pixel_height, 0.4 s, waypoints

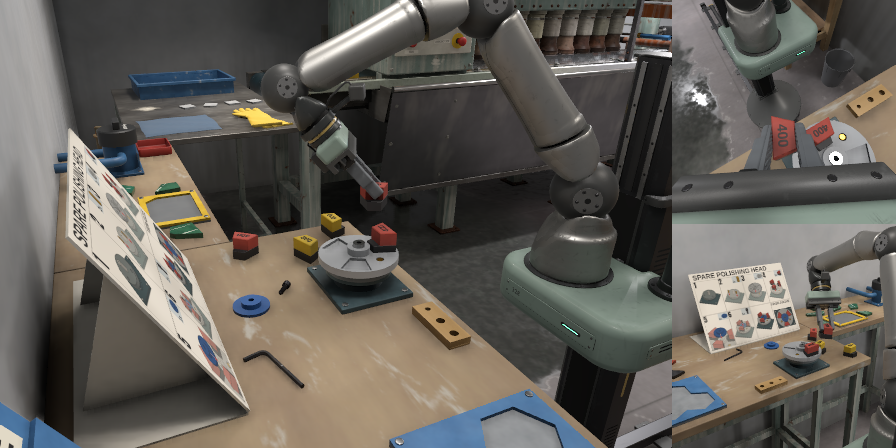R 68 320 865, 67 74 -3, -4 0 -100, 25. Base. Camera 471, 0 41 91, 100 -1 0

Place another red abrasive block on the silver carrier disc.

R373188151501464501475 B500500500
